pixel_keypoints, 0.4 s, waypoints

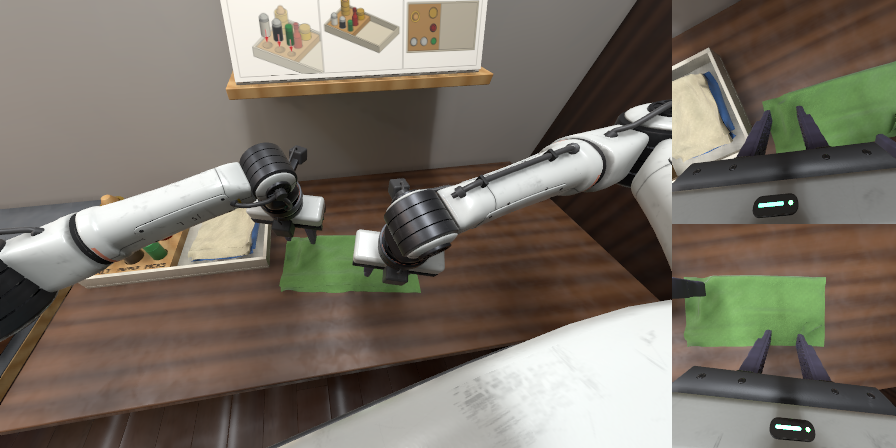R 95 99 504, 2 38 92, 99 13 -7, 46. L -82 29 566, 3 38 93, 99 12 -9, 46. Base. Head -19 49. Camera 1305, 0 -66 -75

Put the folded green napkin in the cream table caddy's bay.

R526576499503579505535578515 L502478551514508548487508537 B500500500 E501500
